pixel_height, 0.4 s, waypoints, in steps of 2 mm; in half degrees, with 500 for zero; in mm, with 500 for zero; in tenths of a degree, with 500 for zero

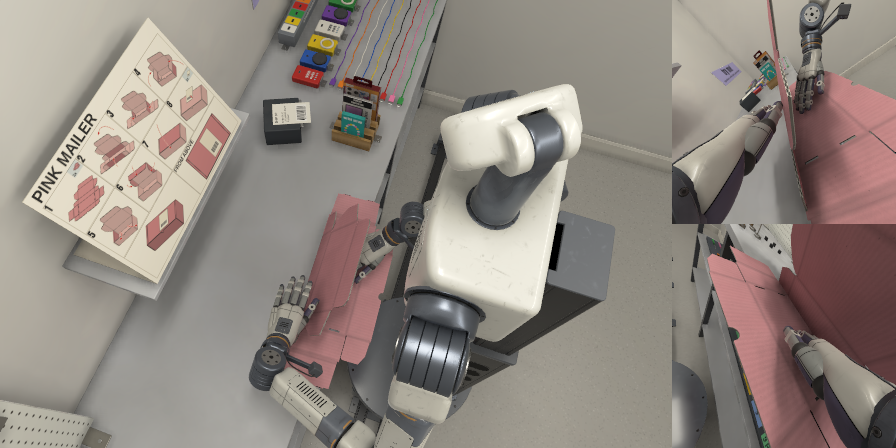R 102 1386 505, -12 99 -5, -90 -13 -41, 29, tips 55 104 74, 26 142 98, 6 154 102, -18 142 100, -39 120 88. L -83 1305 330, 7 96 27, -23 28 -93, 28, tips 54 -105 72, 27 -144 97, 4 -153 102, -18 -145 98, -40 -120 89. Base. Camera 2122, 1 91 42, 100 -1 0

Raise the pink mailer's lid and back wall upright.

R366266365501501495485t500500500i500501499m496487512r500498503l499502496 L304325392500501500502t504503502i499501501m500500501r500500500l499497496 B500500500
